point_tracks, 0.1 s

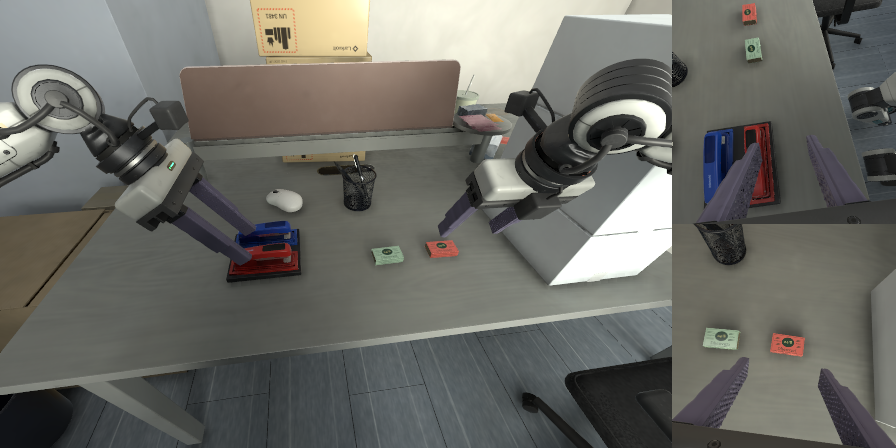R 239 5 471, -5 41 91, 99 -6 8, 85. L -152 28 437, 51 60 62, 12 66 -74, 56. Base. Head -5 41. Camera 447, 0 -75 -66
0: (514.6, 190.2, 0.362)
1: (441.3, 227.8, 0.467)
2: (498.1, 224.0, 0.475)
10: (178.8, 190.7, 0.363)
11: (239.2, 257.5, 0.409)
12: (245.4, 224.7, 0.465)
base: (0.000, 0.000, 0.000)
head: (-0.079, 0.722)

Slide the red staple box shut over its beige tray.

0: (516.6, 189.0, 0.358)
1: (442.2, 227.6, 0.463)
2: (499.6, 223.8, 0.471)
10: (179.0, 191.0, 0.363)
11: (239.3, 257.7, 0.409)
12: (245.5, 224.9, 0.466)
